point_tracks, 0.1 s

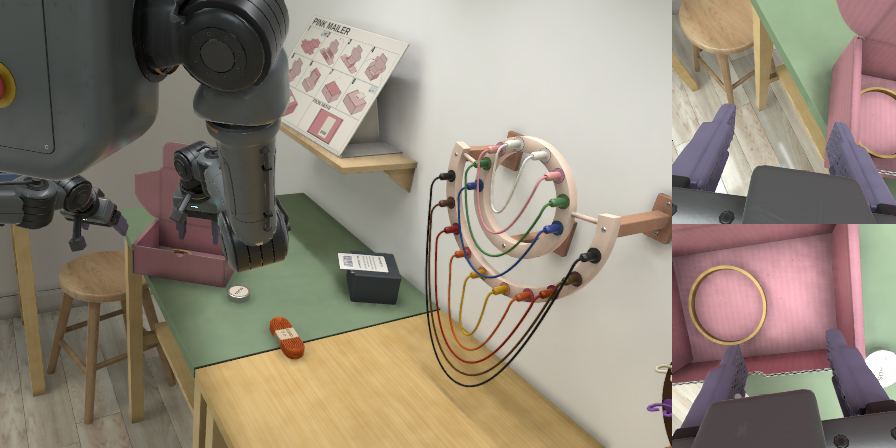R -310 23 1300, -12 72 68, 99 14 3, 66. L -524 3 1296, -3 34 94, 99 15 -2, 76. Base. Camera 722, 13 -90 -42
0: (196.3, 193.5, 1.218)
1: (179.6, 230.6, 1.299)
2: (217.5, 236.1, 1.301)
10: (83.7, 204.8, 1.184)
11: (124.6, 227.7, 1.296)
12: (82.8, 221.2, 1.297)
base: (0.000, 0.000, 0.000)

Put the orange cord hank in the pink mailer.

0: (211.5, 202.8, 1.185)
1: (192.0, 239.1, 1.266)
2: (231.4, 243.1, 1.276)
10: (83.9, 205.1, 1.183)
11: (124.8, 228.0, 1.295)
12: (83.0, 221.5, 1.297)
